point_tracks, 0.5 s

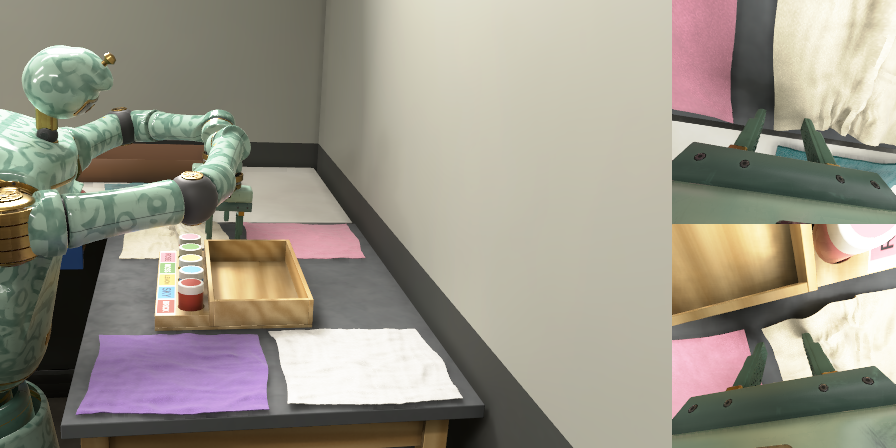R -246 36 1717, -10 95 29, -98 -4 -20, 50. L -295 -21 1897, -10 95 28, -98 -5 -20, 50. Base. Camera 585, 6 -95 -29
0: (225.2, 186.2, 1.683)
1: (238.2, 240.0, 1.725)
2: (205.9, 238.9, 1.710)
10: (215.5, 165.5, 1.864)
11: (197.8, 213.4, 1.890)
12: (227.2, 214.8, 1.904)
base: (0.000, 0.000, 0.000)

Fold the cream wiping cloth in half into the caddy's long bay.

0: (225.0, 195.4, 1.689)
1: (238.2, 248.7, 1.731)
2: (206.0, 247.9, 1.717)
10: (215.3, 173.3, 1.870)
11: (197.8, 221.0, 1.897)
12: (227.2, 222.2, 1.910)
